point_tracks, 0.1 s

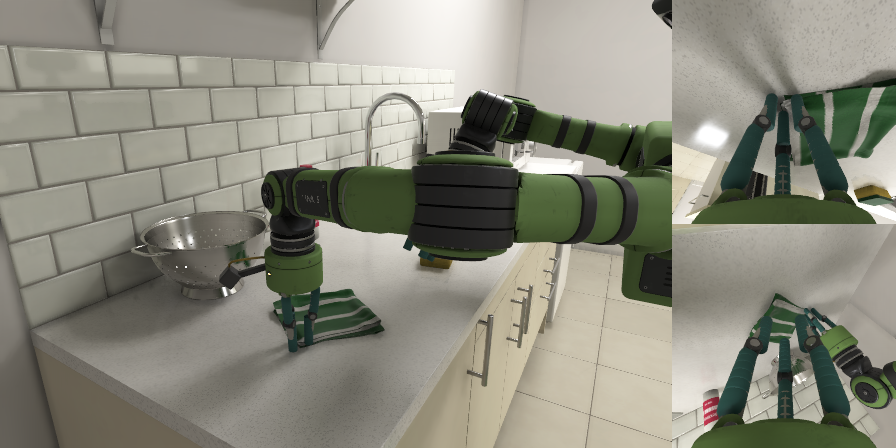R 135 39 690, -43 90 5, 0 5 -100, 31. L -59 174 678, 2 96 30, -62 -22 75, 19. Camera 383, -2 -95 -30
0: (455.5, 178.1, 0.685)
1: (418.4, 246.0, 0.716)
2: (424.7, 249.6, 0.665)
10: (293.1, 264.2, 0.643)
11: (289.8, 331.6, 0.693)
12: (304.1, 342.2, 0.663)

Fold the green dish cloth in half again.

0: (454.7, 178.4, 0.685)
1: (417.6, 246.4, 0.716)
2: (424.0, 250.0, 0.665)
10: (292.9, 266.2, 0.644)
11: (289.8, 333.6, 0.694)
12: (303.3, 343.7, 0.666)
